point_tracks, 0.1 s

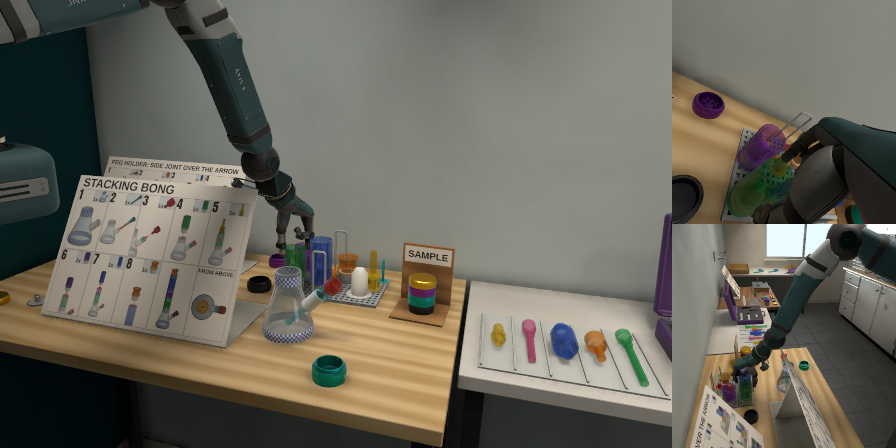R -90 53 1128, -4 96 28, 68 -18 71, 39, tips 15 10 124, 15 84 125, 6 43 74. Base. Camera 466, 2 -96 -27
0: (296.0, 194.8, 1.094)
1: (285.1, 249.5, 1.107)
2: (304.4, 244.0, 1.148)
3: (0.015, 0.010, 0.124)
4: (0.015, 0.084, 0.125)
5: (0.006, 0.043, 0.074)
base: (0.000, 0.000, 0.000)

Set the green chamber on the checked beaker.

0: (296.0, 194.7, 1.094)
1: (285.7, 249.2, 1.108)
2: (303.8, 244.1, 1.147)
3: (0.015, 0.014, 0.124)
4: (0.015, 0.079, 0.125)
